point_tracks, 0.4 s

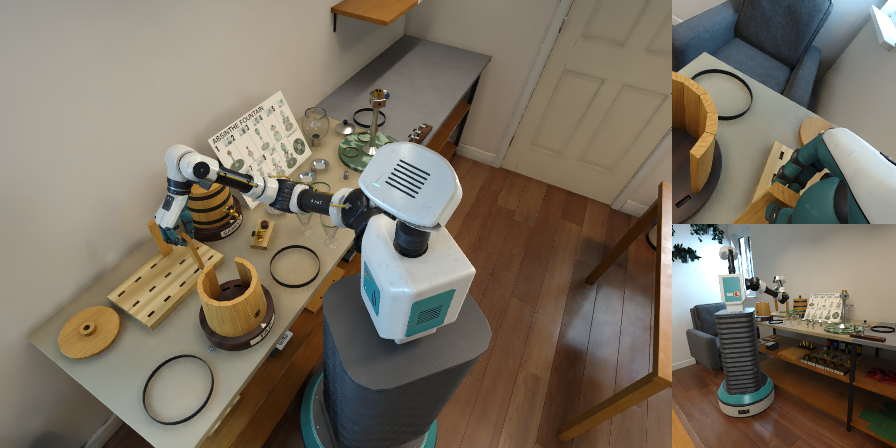R -419 41 1063, 13 69 71, -58 64 -51, 9, tips 16 34 124, 21 59 125, 4 59 125, -10 40 66, -22 39 60. Base. Camera 1857, 3 -67 -74
0: (166.2, 206.7, 0.977)
1: (189.3, 234.3, 1.070)
2: (181.1, 241.1, 1.055)
3: (0.016, 0.034, 0.124)
4: (0.021, 0.059, 0.125)
5: (0.004, 0.059, 0.125)
6: (-0.010, 0.040, 0.066)
7: (-0.022, 0.039, 0.060)
base: (0.000, 0.000, 0.000)

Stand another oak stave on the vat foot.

0: (192.4, 209.7, 0.974)
1: (211.6, 235.4, 1.071)
2: (209.1, 241.1, 1.059)
3: (0.016, 0.046, 0.121)
4: (0.020, 0.052, 0.123)
5: (0.004, 0.054, 0.123)
7: (-0.022, 0.039, 0.059)
